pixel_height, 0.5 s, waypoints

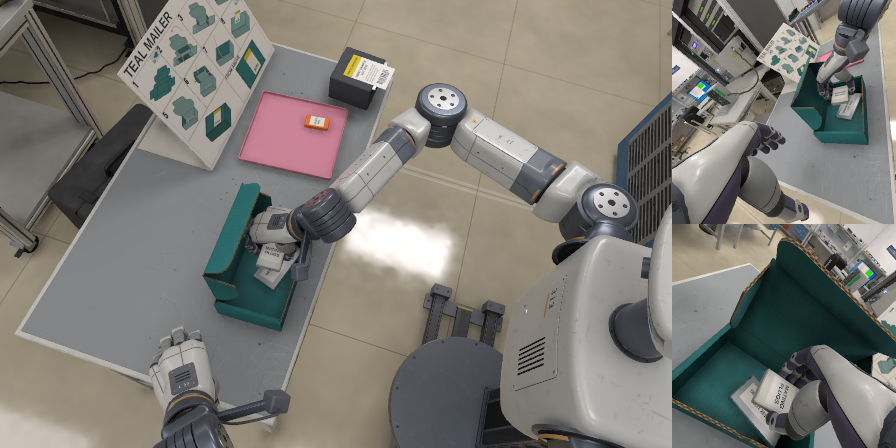R -65 907 383, 0 100 0, -96 0 27, 45, tips 15 15 124, 22 74 125, 4 75 125, -13 76 121, -28 72 109. L -147 770 126, -5 99 10, 40 11 -91, 86, tips 15 4 124, 21 -98 125, 4 -97 125, -12 -98 121, -28 -98 106. Base. Camera 994, 6 89 44, 100 -7 0

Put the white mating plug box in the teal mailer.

R271260037500499500485t500512498i500493499m500497500r500498500l500500500 L202370225500500500499t500500500i500500500m500500500r500499500l500501500
